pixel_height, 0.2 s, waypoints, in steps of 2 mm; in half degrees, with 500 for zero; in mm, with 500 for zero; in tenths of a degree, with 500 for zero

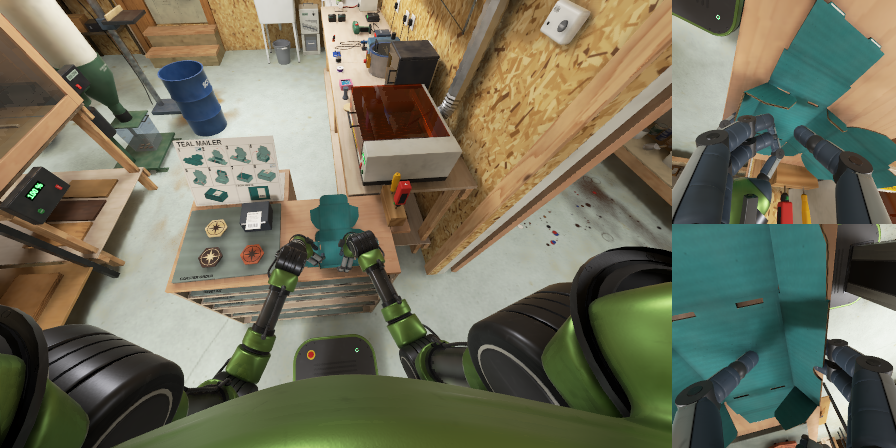R 25 856 357, -26 95 -14, 2 -14 -99, 56, tips 0 -37 146, 12 36 146, -12 36 146. L -72 793 365, 39 89 24, -47 -3 88, 22, tips 0 20 146, 12 -19 146, -12 -19 146. Base. Camera 1761, 0 85 53, 100 0 0

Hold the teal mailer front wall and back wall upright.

R341261447496500499514t500486501i500500500m500499499 L313248485482500489507t500504500i500497500m500496500 B500500500
